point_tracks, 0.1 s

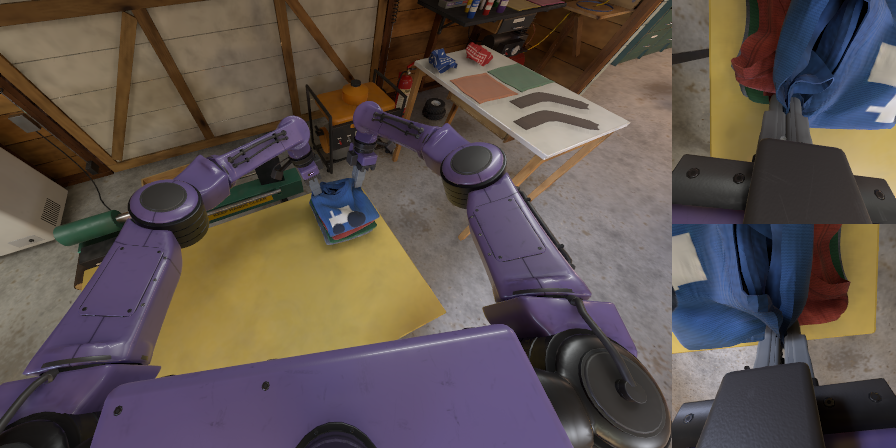R 71 -143 763, -10 69 72, -40 -69 60, 8. L -65 -113 739, 22 56 80, 40 69 -60, 5. Base. Head -8 58. Camera 682, 0 -53 -85
0: (362.6, 148.5, 0.677)
1: (357.8, 183.5, 0.755)
2: (354.1, 178.7, 0.772)
10: (303.0, 160.3, 0.643)
11: (316.6, 191.0, 0.732)
12: (313.9, 186.5, 0.747)
base: (0.000, 0.000, 0.000)
head: (-0.138, 1.011)

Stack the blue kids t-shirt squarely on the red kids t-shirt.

0: (361.8, 151.9, 0.689)
1: (356.7, 185.4, 0.770)
2: (353.3, 180.8, 0.785)
10: (303.7, 163.9, 0.656)
11: (316.2, 192.7, 0.748)
12: (314.1, 188.9, 0.760)
